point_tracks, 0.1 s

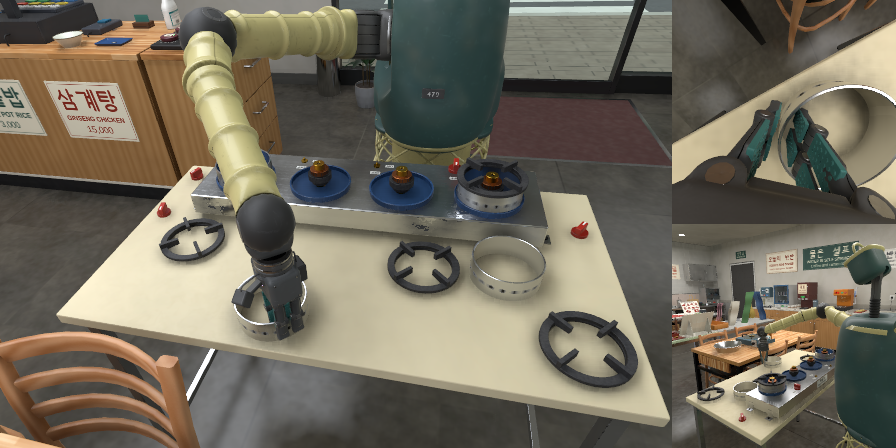R -92 178 786, 6 78 63, -53 -51 68, 19. Base. Camera 665, -6 -78 -62
0: (275.5, 274.0, 0.711)
1: (289.8, 327.3, 0.773)
2: (280.2, 313.0, 0.799)
base: (0.000, 0.000, 0.000)

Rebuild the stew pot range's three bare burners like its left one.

0: (275.9, 273.8, 0.711)
1: (287.9, 323.9, 0.779)
2: (282.6, 316.0, 0.794)
